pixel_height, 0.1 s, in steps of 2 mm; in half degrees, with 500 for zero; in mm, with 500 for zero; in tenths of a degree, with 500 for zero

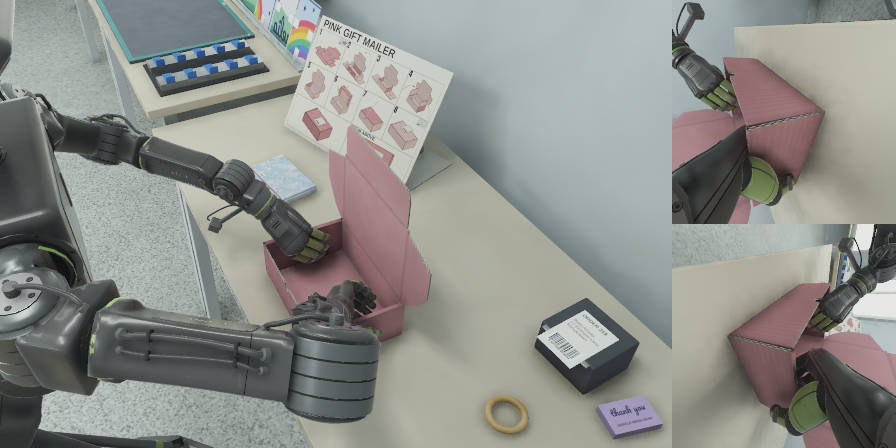R 52 875 722, 71 66 22, -42 14 90, 30, tips 14 24 124, 21 70 125, 5 69 125, -12 69 121, -28 68 109. L -48 902 947, 61 68 41, -41 -17 90, 7, tips 14 -35 123, 21 -58 124, 4 -54 126, -12 -56 121, -27 -58 109. Base. Camera 1733, 0 66 75, 100 1 0

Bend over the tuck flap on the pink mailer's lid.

R364311445500500500499t500499500i500498501m500501500r500501500l501503499 L313250410502500498494t503492498i500500500m500505498r500500499l500500500 B500500500
